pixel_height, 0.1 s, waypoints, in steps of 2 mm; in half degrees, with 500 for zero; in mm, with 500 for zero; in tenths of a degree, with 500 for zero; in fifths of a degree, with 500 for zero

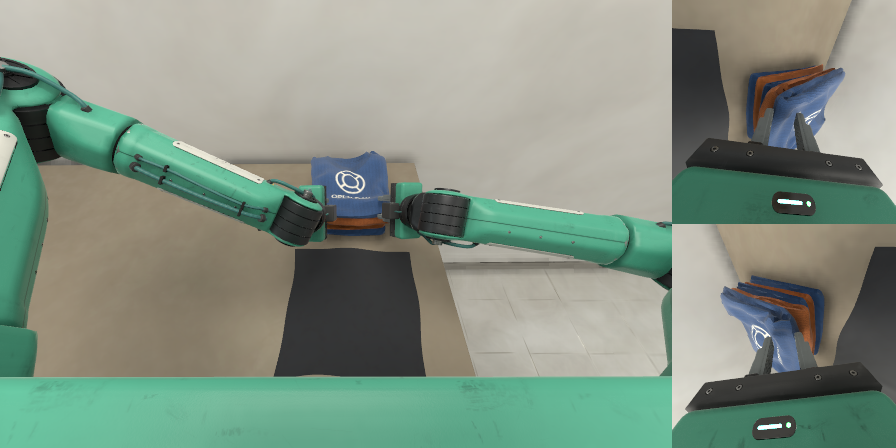R 113 484 426, -30 67 67, 0 71 -71, 32. L -29 489 423, 18 70 70, -1 -71 71, 32. Base. Head 0 52. Camera 1408, 0 79 61, 100 0 0

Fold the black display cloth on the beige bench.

R384209465500500500500 L323211463500501500500 B500500500 E501500
